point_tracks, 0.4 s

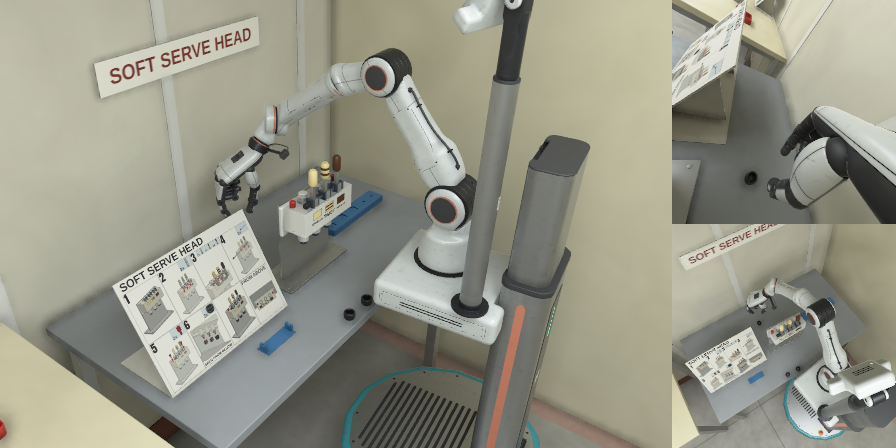R -291 -43 1854, -2 84 54, -91 21 -35, 27, tips 21 33 177, 21 101 178, 9 62 105, -14 57 94, -30 55 84. Base. Camera 1128, 1 -85 -53
0: (234.5, 173.1, 1.790)
1: (245.0, 207.2, 1.863)
2: (229.7, 210.3, 1.846)
3: (0.021, 0.033, 0.177)
4: (0.021, 0.101, 0.178)
5: (0.009, 0.062, 0.105)
6: (-0.014, 0.057, 0.094)
7: (-0.030, 0.055, 0.084)
base: (0.000, 0.000, 0.000)

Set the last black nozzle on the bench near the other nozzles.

0: (235.2, 186.3, 1.812)
1: (245.5, 219.4, 1.884)
2: (230.4, 222.7, 1.868)
4: (0.021, 0.100, 0.178)
